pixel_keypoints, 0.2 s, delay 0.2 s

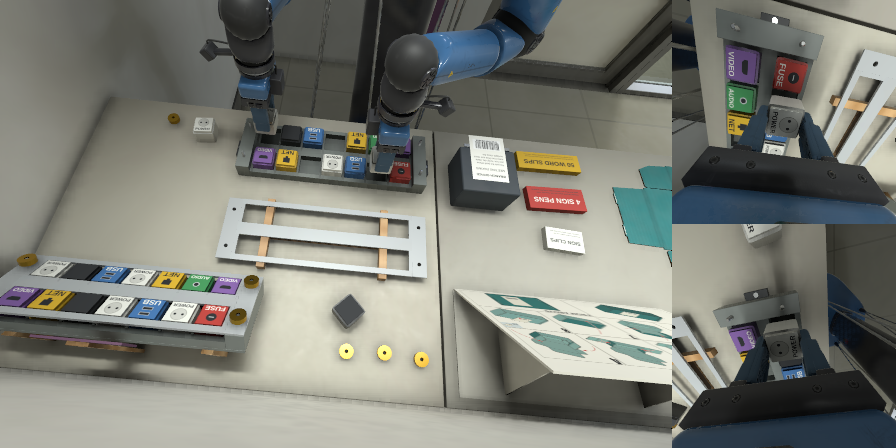R -150 -230 703, -6 41 91, 10 -91 41, 44. L 96 -140 680, -6 41 91, -6 91 -41, 44. Base. Camera 644, 6 -40 -91

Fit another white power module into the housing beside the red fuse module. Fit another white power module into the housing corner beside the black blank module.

R424287541430366539434338531 L554352545542424542542392534 B500500500
